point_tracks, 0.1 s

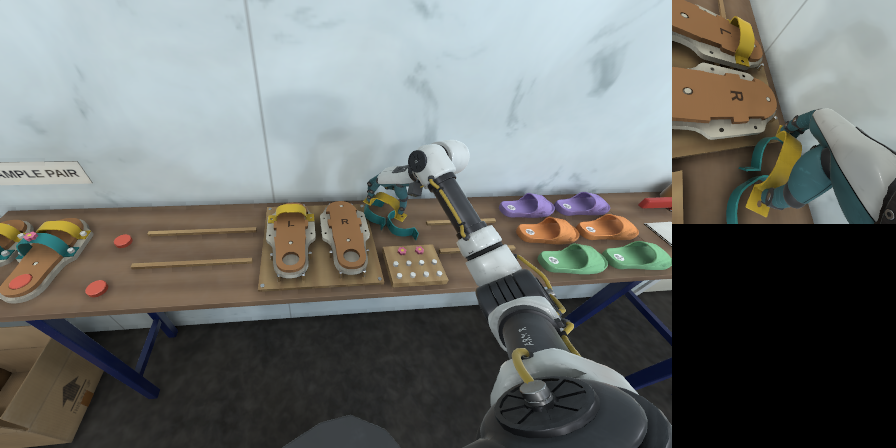R 140 -58 785, -2 63 78, -81 -47 36, 79, tips 15 2 124, 24 96 127, 6 95 125, -10 42 56, -22 42 51. Base. Head -30 40. Camera 583, 4 -71 -71
0: (393.0, 168.7, 0.692)
1: (401.1, 210.2, 0.768)
2: (370.1, 194.6, 0.803)
3: (0.015, 0.002, 0.124)
4: (0.024, 0.096, 0.127)
5: (0.006, 0.095, 0.125)
6: (-0.010, 0.042, 0.056)
7: (-0.022, 0.042, 0.051)
base: (0.000, 0.000, 0.000)
head: (-0.518, 0.698)

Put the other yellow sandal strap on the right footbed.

0: (382.9, 167.8, 0.684)
1: (390.5, 206.6, 0.768)
2: (362.2, 196.3, 0.789)
3: (0.014, 0.016, 0.125)
4: (0.023, 0.092, 0.127)
5: (0.006, 0.087, 0.125)
6: (-0.010, 0.042, 0.057)
7: (-0.021, 0.042, 0.051)
base: (0.000, 0.000, -0.001)
head: (-0.515, 0.699)
